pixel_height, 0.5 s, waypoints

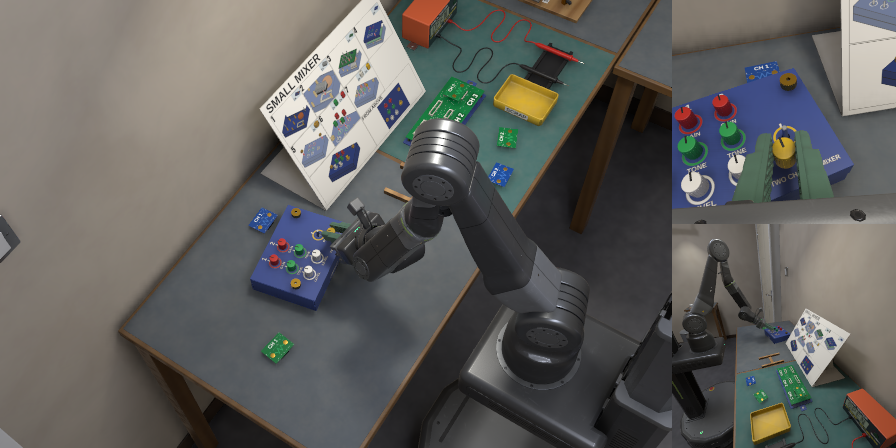R -98 1544 953, -62 58 53, 65 0 76, 16. Base. Camera 1652, -5 85 53, 100 6 0

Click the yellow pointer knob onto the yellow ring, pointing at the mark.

R322226101501501501484 B500500500
